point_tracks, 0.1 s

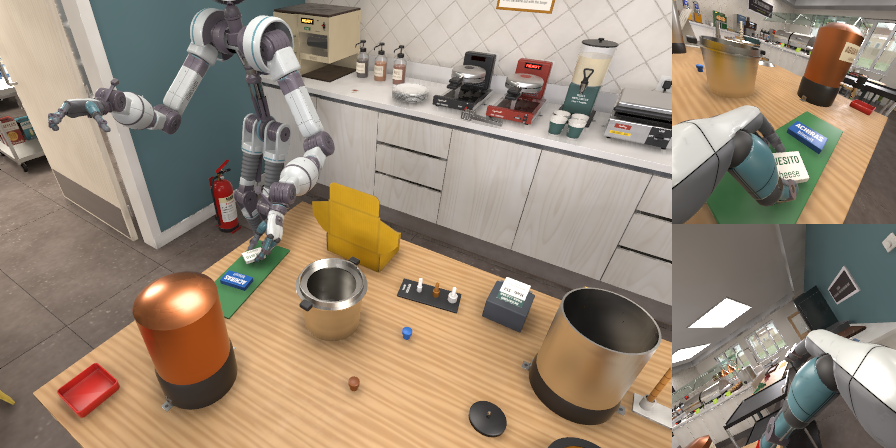R -846 -329 1368, 44 72 -54, -79 2 -61, 119, tips 21 -14 152, 30 130 154, 6 130 155. L -297 105 1511, -61 78 14, -48 -51 71, 31, tips 21 -22 153, 22 -93 154, 9 -53 81. Base. Camera 1000, 0 -82 -58
0: (77.2, 104.1, 1.433)
1: (104.3, 126.9, 1.410)
2: (55.5, 121.4, 1.325)
3: (0.021, -0.014, 0.152)
4: (0.030, 0.130, 0.154)
5: (0.006, 0.130, 0.155)
10: (273.5, 226.1, 1.494)
11: (251.8, 247.7, 1.529)
12: (256.5, 255.4, 1.493)
13: (0.021, -0.022, 0.153)
14: (0.022, -0.093, 0.154)
15: (0.009, -0.053, 0.081)
base: (0.000, 0.000, 0.000)

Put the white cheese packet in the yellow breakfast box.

0: (77.2, 104.0, 1.433)
1: (104.4, 126.8, 1.411)
2: (55.5, 121.4, 1.325)
10: (277.0, 217.7, 1.497)
11: (256.1, 240.9, 1.525)
12: (259.8, 246.2, 1.499)
13: (0.021, -0.029, 0.152)
14: (0.023, -0.086, 0.154)
15: (0.009, -0.054, 0.079)
